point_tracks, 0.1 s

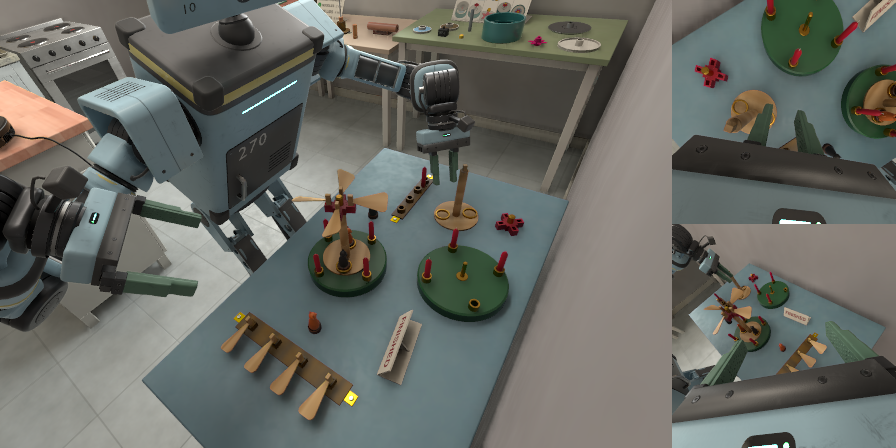R -192 35 452, 84 22 50, 24 67 -70, 110. L 264 -111 843, 16 92 36, -98 18 -4, 32. Base. Camera 700, -10 -71 -70
0: (76.3, 229.7, 0.392)
1: (190.4, 216.6, 0.498)
2: (184.0, 289.7, 0.406)
10: (441.3, 127.0, 0.800)
11: (433.4, 179.2, 0.842)
12: (453.9, 175.4, 0.844)
base: (0.000, 0.000, 0.000)

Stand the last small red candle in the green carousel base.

0: (76.3, 229.6, 0.392)
1: (190.4, 216.6, 0.498)
2: (184.0, 289.7, 0.406)
10: (434.6, 115.4, 0.839)
11: (427.2, 165.8, 0.881)
12: (447.0, 162.3, 0.883)
